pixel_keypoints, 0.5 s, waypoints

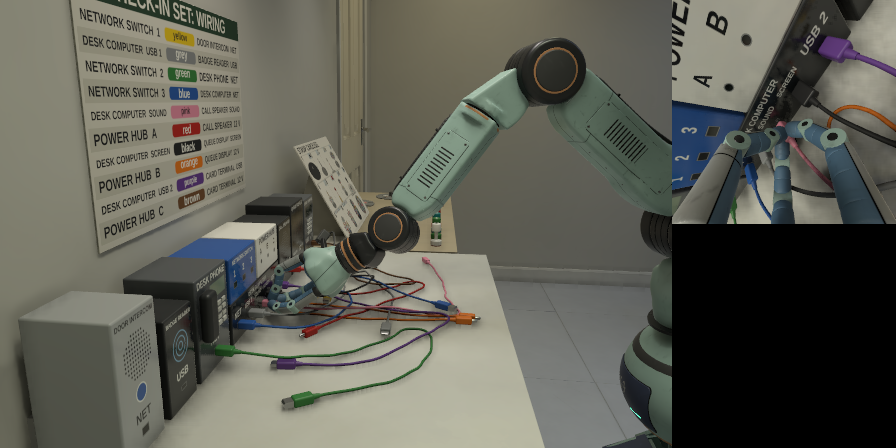R -110 135 976, -83 49 27, 53 84 9, 2, tips 0 -4 143, 11 4 145, -11 4 145. Base. Camera 381, -1 -98 -22

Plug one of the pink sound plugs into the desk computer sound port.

R485563503426599502436621503t500513491i475488482m525488483 B500500500
